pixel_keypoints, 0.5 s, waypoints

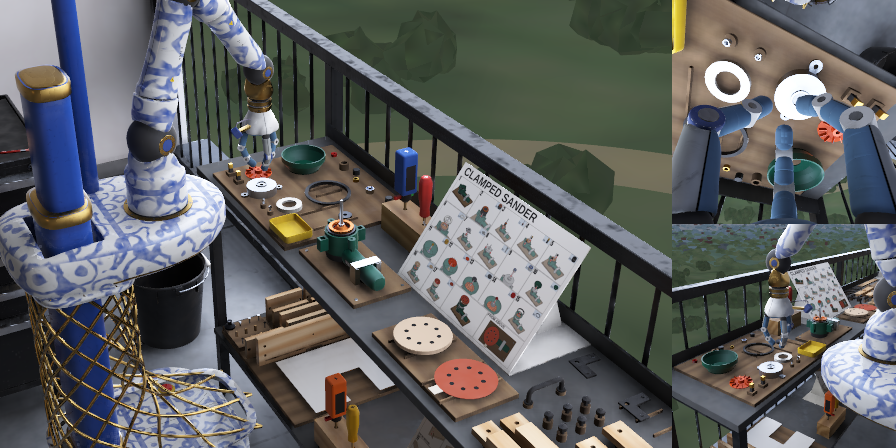R -189 -157 2623, -1 87 50, -40 -46 79, 26, tips 0 -21 146, 18 11 147, -18 11 147. Base. Camera 1298, 0 -86 -50

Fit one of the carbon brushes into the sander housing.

R400341536405408536398398535t500500500i499499500m500500500 B500500500
